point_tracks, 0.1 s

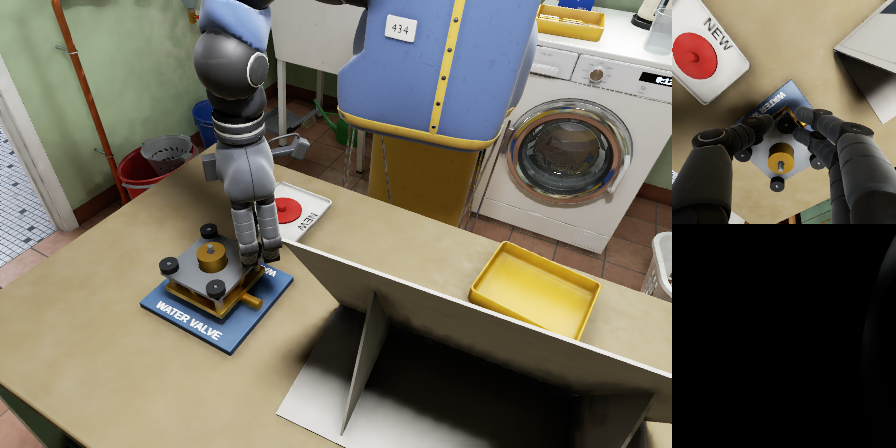R -119 25 658, -3 75 66, 34 63 -70, 26, tips 0 -25 177, 15 23 178, -15 23 178. Camera 552, 3 -75 -66
0: (244.4, 172.1, 0.579)
1: (249.8, 229.9, 0.674)
2: (256.5, 250.8, 0.642)
3: (0.000, -0.025, 0.177)
4: (0.015, 0.023, 0.178)
5: (-0.015, 0.023, 0.178)

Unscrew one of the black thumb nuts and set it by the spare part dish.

0: (244.6, 172.0, 0.579)
1: (250.9, 232.7, 0.670)
2: (255.8, 247.6, 0.647)
3: (0.000, -0.019, 0.177)
4: (0.015, 0.018, 0.178)
5: (-0.015, 0.016, 0.178)
